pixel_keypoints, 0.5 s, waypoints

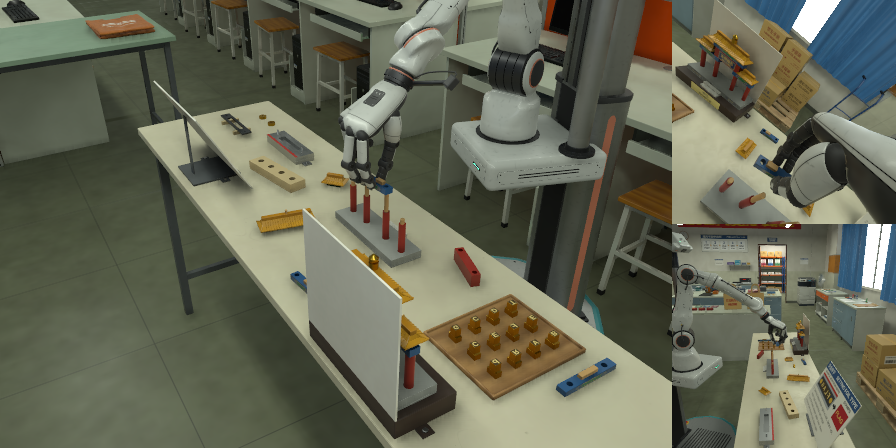R 79 -100 1311, 2 86 51, -81 31 -49, 15, tips 21 46 177, 34 82 178, 9 83 178, -14 60 79, -31 59 72. Base. Camera 781, -2 -86 -52

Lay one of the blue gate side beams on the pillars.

R556354502558432499551435506t502518495i498492497m500493497r500500500l501499500 B500500500
